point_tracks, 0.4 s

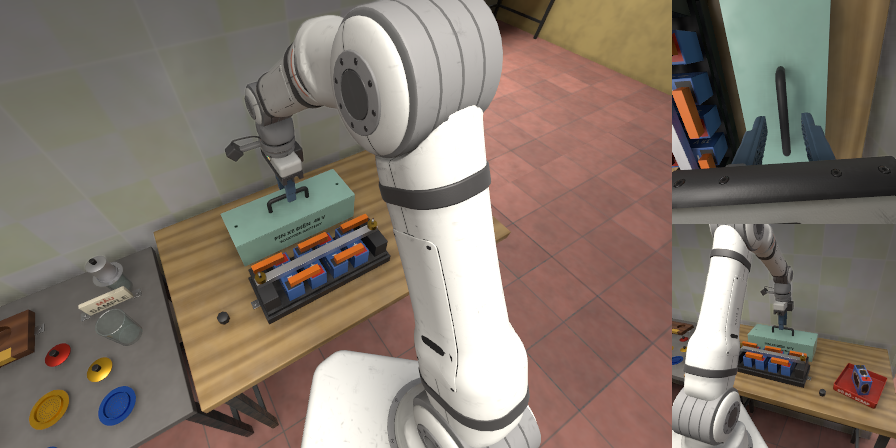R -114 -78 720, 1 61 80, -51 -68 52, 36. Base. Head 8 53. Camera 1410, 0 -61 -79
0: (277.9, 147.7, 0.624)
1: (291.2, 196.8, 0.705)
2: (280.7, 181.7, 0.734)
base: (0.000, 0.000, 0.000)
head: (0.141, 0.917)

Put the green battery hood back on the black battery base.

0: (279.2, 155.5, 0.640)
1: (291.9, 202.7, 0.721)
2: (281.8, 187.5, 0.751)
head: (0.139, 0.916)
